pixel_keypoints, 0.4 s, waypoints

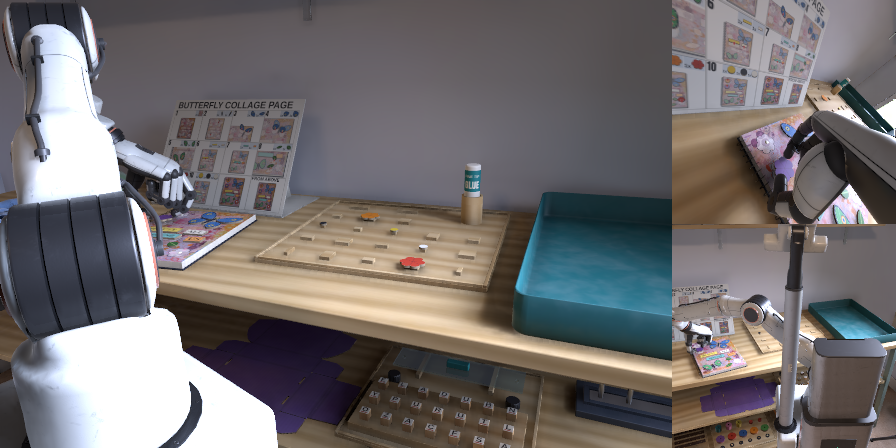R -394 -11 1154, 4 95 31, 98 -10 17, 18, tips 24 39 155, 25 92 157, 9 64 89, -14 61 79, -31 60 72. Base. Camera 353, -4 -95 -31

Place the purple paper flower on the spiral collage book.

R322420503324498503334495502t500505499i500495498m500500500r500500500l501500500 B500500500
